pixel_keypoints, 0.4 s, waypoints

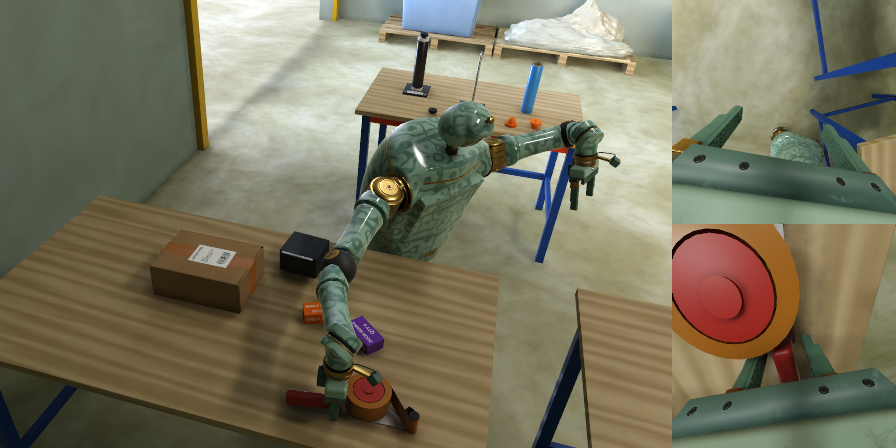R -3 423 1383, -6 81 58, -10 57 -81, 50. L 775 -78 1867, 11 89 44, -67 39 -63, 110. Base. Camera 1149, 5 -82 -57

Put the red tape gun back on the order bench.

R503698486501723498497781474 L746408500 B500500500
